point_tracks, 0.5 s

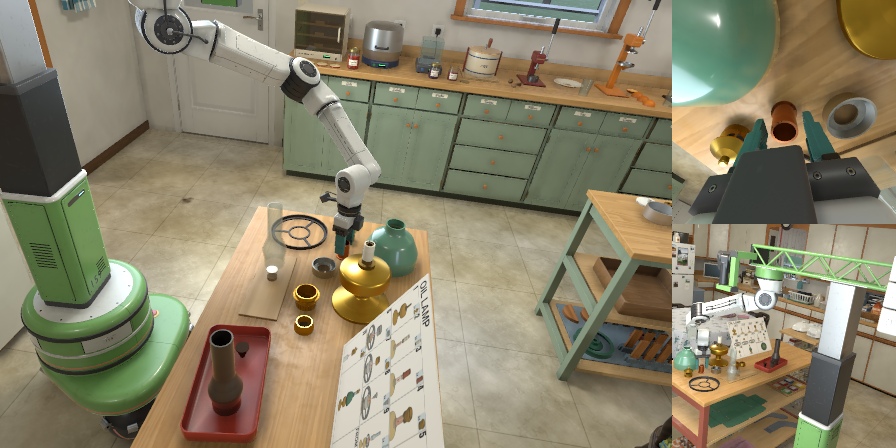R 25 65 1330, -9 82 56, -45 47 -76, 52. Base. Camera 840, 9 -82 -56
0: (347.3, 211.3, 1.262)
1: (348.2, 238.4, 1.357)
2: (337.8, 250.4, 1.302)
base: (0.000, 0.000, 0.000)

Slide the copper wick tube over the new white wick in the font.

0: (347.2, 211.0, 1.263)
1: (346.6, 240.2, 1.348)
2: (339.6, 248.3, 1.311)
